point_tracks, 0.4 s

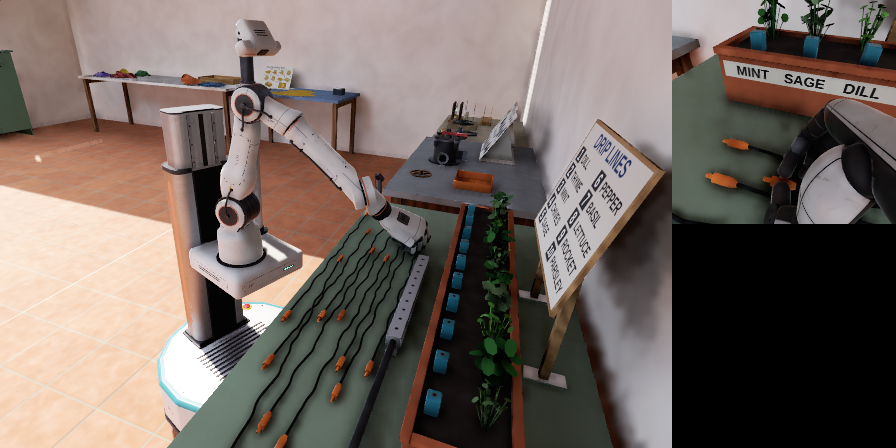R 249 66 1332, 16 57 80, 92 20 -33, 0, tips 25 47 154, 27 76 157, 9 61 105, -14 57 94, -30 56 84. Base. Camera 1420, 3 -90 -43
0: (408.8, 222.1, 1.236)
1: (406.3, 242.1, 1.335)
2: (412.1, 243.3, 1.329)
3: (0.025, 0.047, 0.154)
4: (0.027, 0.076, 0.157)
5: (0.009, 0.061, 0.105)
6: (-0.014, 0.057, 0.094)
7: (-0.030, 0.056, 0.084)
base: (0.000, 0.000, 0.000)

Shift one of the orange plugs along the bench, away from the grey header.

0: (408.4, 222.8, 1.238)
1: (406.0, 242.7, 1.337)
2: (412.0, 243.9, 1.331)
3: (0.025, 0.055, 0.152)
4: (0.027, 0.068, 0.153)
5: (0.009, 0.061, 0.101)
6: (-0.014, 0.057, 0.090)
7: (-0.029, 0.056, 0.080)
